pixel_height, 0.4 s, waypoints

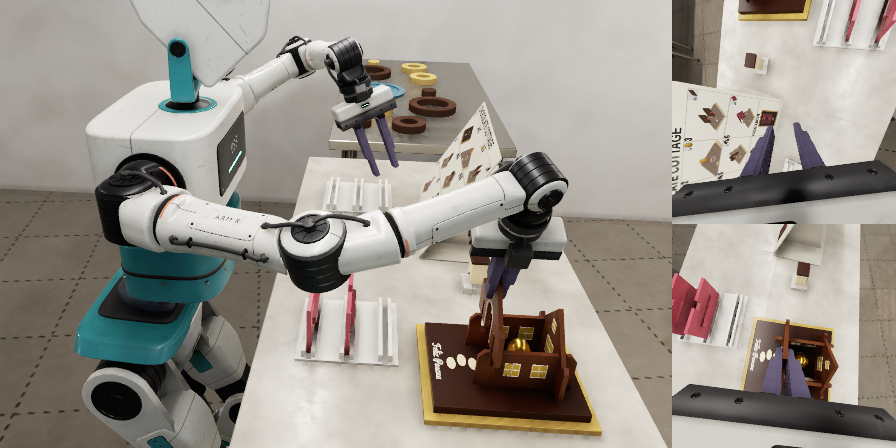R 276 553 819, 2 92 39, 100 0 -6, 8. L 121 518 1248, 37 93 -3, -89 35 -29, 36. Base. Camera 736, 1 47 88, 100 -2 0

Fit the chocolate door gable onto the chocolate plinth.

R493302155500502500492 B500500500
